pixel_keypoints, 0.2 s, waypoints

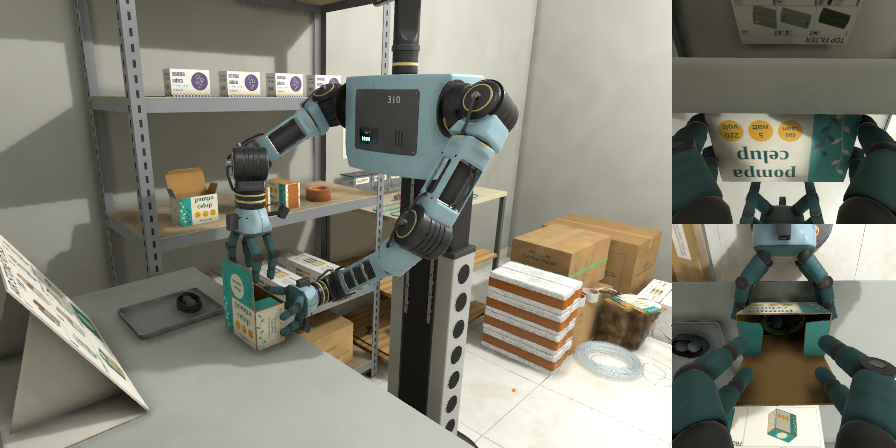R -176 94 943, -3 97 25, 66 21 -72, 66, tips 18 -41 131, 19 41 131, -19 41 131, -19 -41 131. L -157 194 988, -75 18 -64, 66 21 -72, 112, tips 18 73 127, 19 -75 125, -19 -75 126, -19 74 126. Base. Camera 509, 1 -96 -28

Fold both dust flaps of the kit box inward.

R415482499406558497426573502t500500500i500499500m500500500r500500500 L471607500445647500413615500t500485506i500512505m500527509r500487505 B500500500
